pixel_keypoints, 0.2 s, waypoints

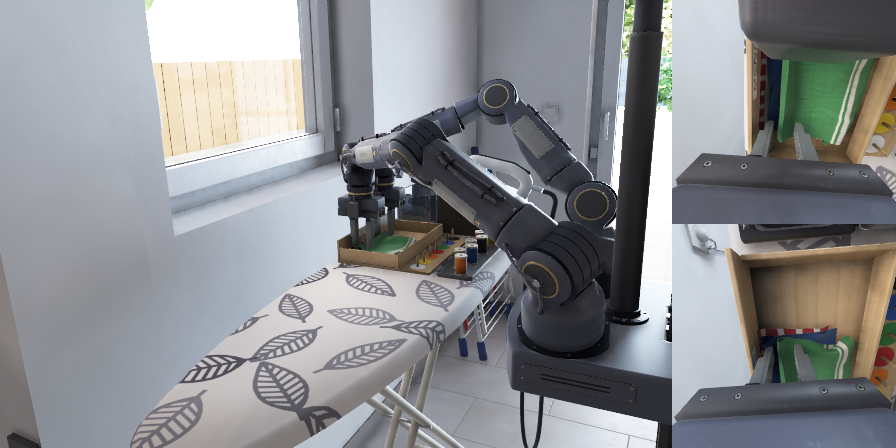R 131 18 1584, 5 96 26, 87 9 -48, 28. L 68 49 1479, 5 96 26, 87 9 -49, 28. Base. Camera 1399, -5 -96 -26

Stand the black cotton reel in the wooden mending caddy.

R546441499 L524454499 B500500500
